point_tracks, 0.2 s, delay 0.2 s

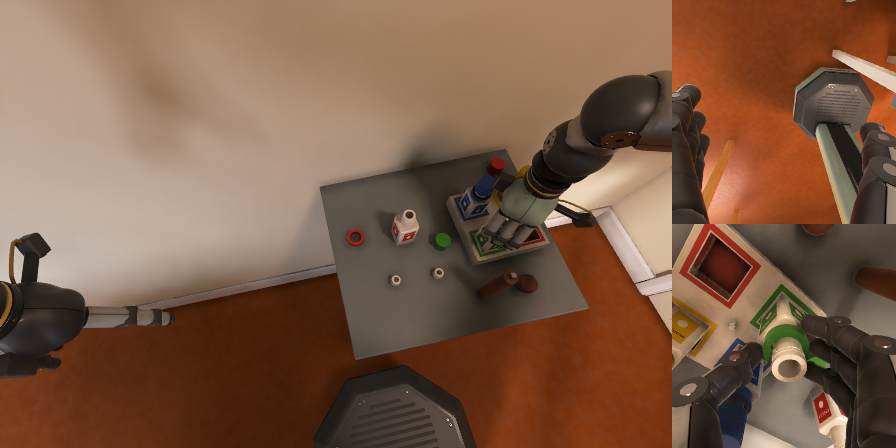R 329 3 632, 4 45 89, -52 77 -36, 38, tips 0 -27 145, 23 22 145, 0 29 147, -23 22 145. L -307 144 427, 6 41 91, 97 -22 4, 126, tips 0 76 145, 23 -74 147, 0 -74 147, -23 -74 147. Base. Camera 707, -6 -41 -91
0: (532.4, 192.3, 0.524)
1: (506.0, 213.4, 0.642)
2: (496.2, 236.1, 0.621)
3: (0.000, -0.027, 0.145)
4: (0.023, 0.022, 0.145)
5: (0.000, 0.029, 0.147)
6: (-0.023, 0.022, 0.145)
10: (19.6, 318.1, 0.318)
11: (159.9, 318.0, 0.430)
12: (50.7, 343.7, 0.425)
13: (0.000, 0.076, 0.145)
14: (0.023, -0.074, 0.147)
15: (0.000, -0.074, 0.147)
16: (-0.023, -0.074, 0.147)
base: (0.000, 0.000, 0.000)

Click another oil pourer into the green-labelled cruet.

0: (522.8, 179.8, 0.495)
1: (498.0, 202.0, 0.615)
2: (485.0, 229.9, 0.590)
3: (0.000, -0.031, 0.145)
4: (0.023, 0.028, 0.147)
5: (0.000, 0.032, 0.147)
6: (-0.023, 0.029, 0.146)
10: (19.7, 318.4, 0.318)
11: (160.2, 318.2, 0.429)
12: (50.8, 344.0, 0.424)
